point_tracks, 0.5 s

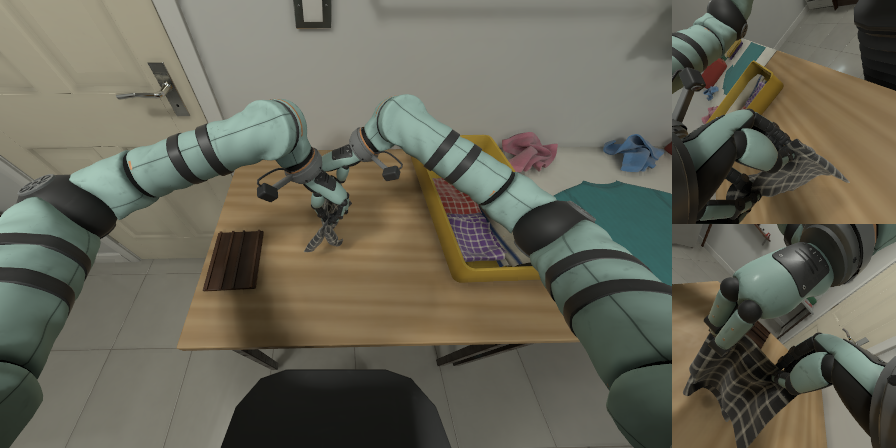R -17 -76 540, -15 58 80, -99 -13 -10, 0, tips 15 38 103, 19 49 105, 4 44 103. L -20 -11 493, -16 58 80, -99 -12 -11, 0, tips 12 -37 102, 18 -47 104, 4 -48 104. Base. Head 0 46. Camera 548, 0 -59 -81
0: (335.7, 142.8, 0.444)
1: (331.6, 189.1, 0.541)
2: (322.6, 187.9, 0.539)
3: (0.015, 0.038, 0.103)
4: (0.019, 0.049, 0.105)
5: (0.004, 0.044, 0.103)
10: (334.5, 173.2, 0.397)
11: (320.3, 216.7, 0.492)
12: (330.1, 218.0, 0.494)
13: (0.012, -0.037, 0.102)
14: (0.018, -0.047, 0.104)
15: (0.004, -0.048, 0.104)
base: (0.000, 0.000, 0.000)
head: (-0.001, 0.801)

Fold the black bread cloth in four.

0: (339.1, 141.2, 0.441)
1: (336.8, 188.2, 0.539)
2: (327.8, 187.2, 0.537)
3: (0.017, 0.065, 0.087)
4: (0.016, 0.026, 0.094)
5: (0.004, 0.038, 0.100)
10: (338.5, 172.0, 0.394)
11: (326.5, 216.5, 0.490)
12: (336.4, 217.4, 0.491)
13: (0.017, -0.063, 0.087)
14: (0.017, -0.028, 0.094)
15: (0.004, -0.039, 0.100)
